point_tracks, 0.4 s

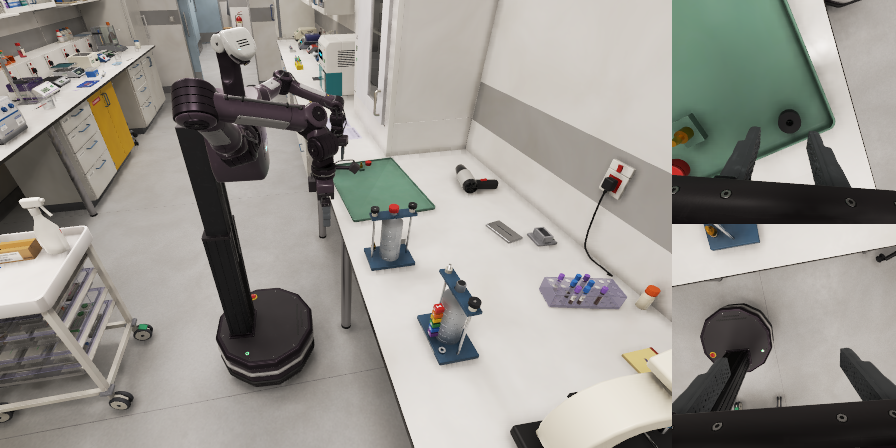R -33 -39 1046, 1 81 59, 11 59 -80, 110. L 7 -368 1890, 1 81 58, -96 -16 23, 46. Base. Camera 901, -1 -81 -59
0: (322.9, 174.6, 0.975)
1: (322.3, 198.6, 1.098)
2: (326.0, 222.5, 0.994)
10: (336.3, 134.6, 1.819)
11: (330.6, 155.0, 1.897)
12: (342.2, 156.4, 1.882)
base: (0.000, 0.000, 0.000)

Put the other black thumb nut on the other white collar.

0: (322.9, 174.6, 0.975)
1: (322.2, 198.6, 1.098)
2: (325.9, 222.5, 0.994)
10: (335.2, 135.4, 1.828)
11: (329.6, 155.8, 1.906)
12: (341.2, 157.0, 1.892)
